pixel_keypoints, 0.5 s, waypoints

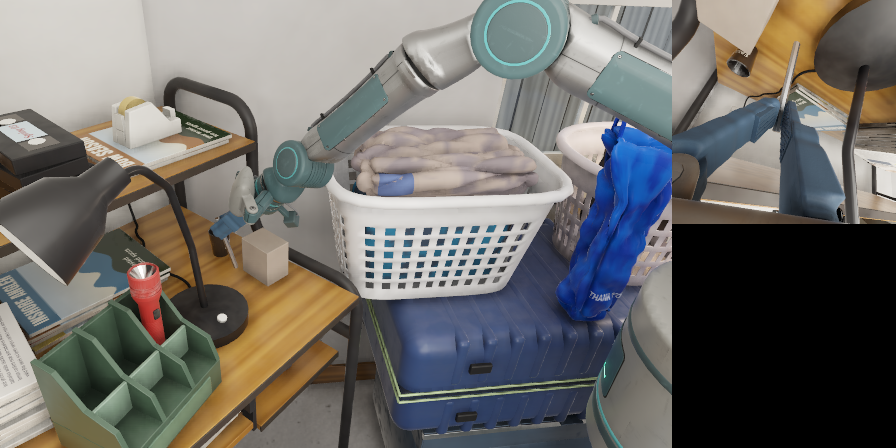R -219 9 979, -67 42 61, -34 55 -76, 8. Camera 685, 6 -85 -53

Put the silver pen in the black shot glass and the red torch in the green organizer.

R415437553388449560380454570
